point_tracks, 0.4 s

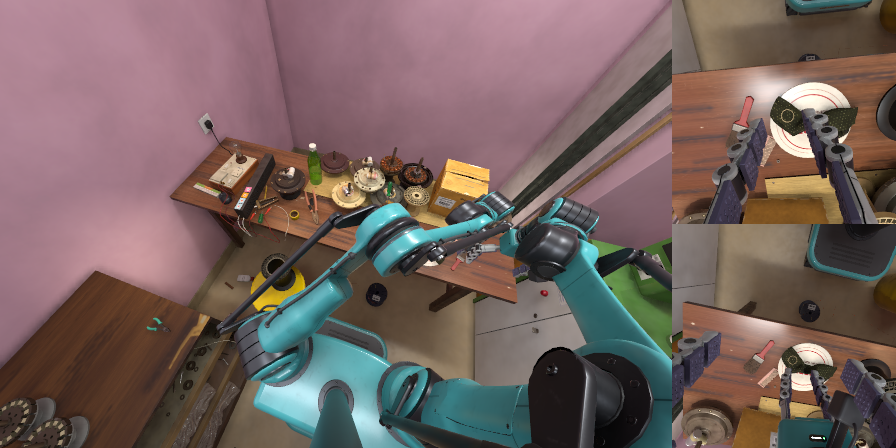R 452 126 655, 0 54 84, -95 -27 17, 116. L 431 92 823, 0 54 84, -98 -17 11, 40. Camera 918, 0 -54 -84
0: (517.9, 247.8, 0.554)
1: (515.0, 273.2, 0.643)
2: (465.3, 259.2, 0.667)
10: (469.0, 231.3, 0.722)
11: (444.0, 246.5, 0.826)
12: (460.9, 249.5, 0.820)

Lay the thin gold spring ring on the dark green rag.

done
